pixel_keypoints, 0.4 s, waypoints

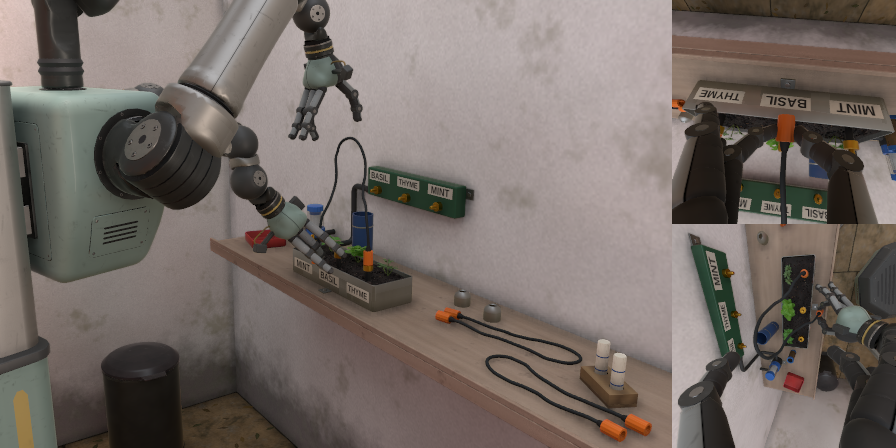R -2 -216 1421, 21 89 40, -75 41 -51, 102, tips 0 -62 145, 23 103 129, 0 58 147, -23 98 133. L -45 66 1473, 58 66 48, -52 -15 84, 12, tips 0 18 144, 23 -83 144, 0 -12 146, -23 -77 145. Base. Camera 1349, 1 -97 -25

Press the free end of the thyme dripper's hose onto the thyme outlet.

R512252461541331450500347476t500511500i500500501m500482495r500505495 L442461494474513491478518497t500473486i500495496m500539474r500500500 B500500500
